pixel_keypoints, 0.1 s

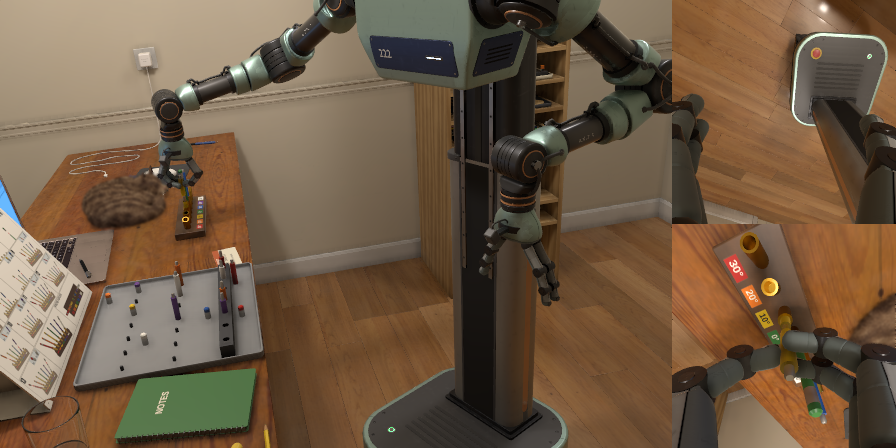R -417 -102 1719, 4 83 55, -99 -5 15, 0, tips 0 -10 129, 12 7 130, -12 6 130. L 329 104 1156, 9 91 40, -60 -27 76, 126, tips 0 75 145, 12 -74 147, -12 -74 147. Base. Camera 1429, -9 -91 -40

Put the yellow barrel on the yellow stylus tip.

R340387502353446502343446502t500503498i500497498m500497498 L679494500647564500711604500 B500500500
